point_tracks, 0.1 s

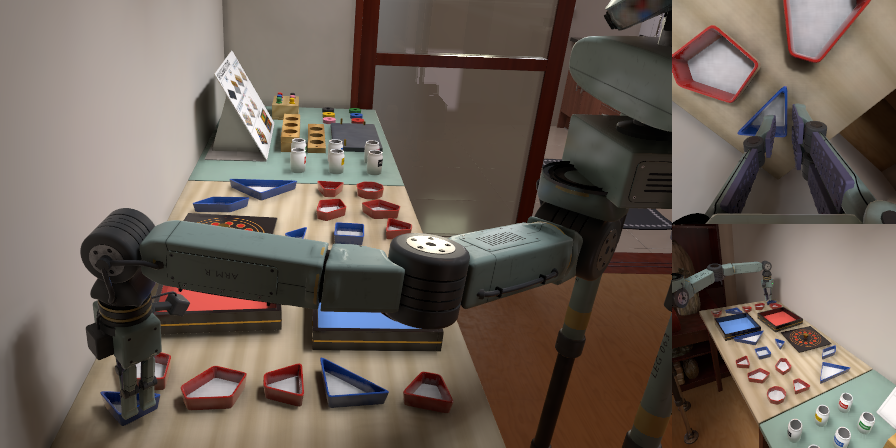R -281 236 816, -11 86 49, 68 43 -59, 18. Base. Camera 621, 4 -90 -43
0: (126.4, 326.6, 0.757)
1: (125.5, 385.9, 0.827)
2: (138.5, 402.3, 0.805)
base: (0.000, 0.000, 0.000)

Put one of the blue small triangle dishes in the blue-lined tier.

0: (127.5, 335.1, 0.763)
1: (126.4, 393.3, 0.833)
2: (139.4, 409.8, 0.810)
